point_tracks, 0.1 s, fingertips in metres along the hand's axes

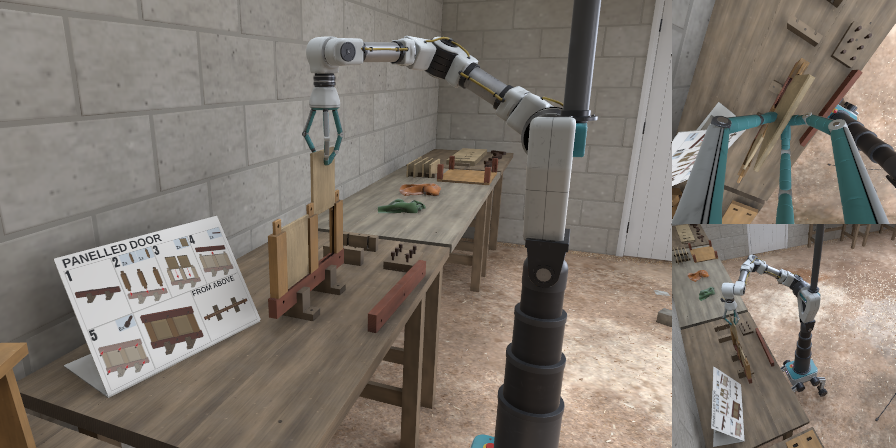R -31 -176 1425, 0 95 30, 91 12 -39, 9, tips 0 -17 200, 6 5 198, -4 6 197. Base. Camera 1439, 0 -96 -28
0: (323.8, 117.0, 1.389)
1: (319.5, 160.0, 1.431)
2: (328.7, 160.8, 1.420)
3 thumb: (0.000, -0.017, 0.200)
4 index: (0.006, 0.005, 0.198)
5 middle: (-0.004, 0.006, 0.197)
base: (0.000, 0.000, 0.000)

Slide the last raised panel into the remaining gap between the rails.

0: (323.7, 119.3, 1.391)
1: (317.8, 162.1, 1.435)
2: (329.9, 163.1, 1.420)
3 thumb: (0.000, 0.014, 0.187)
4 index: (0.000, -0.015, 0.191)
5 middle: (0.004, -0.016, 0.189)
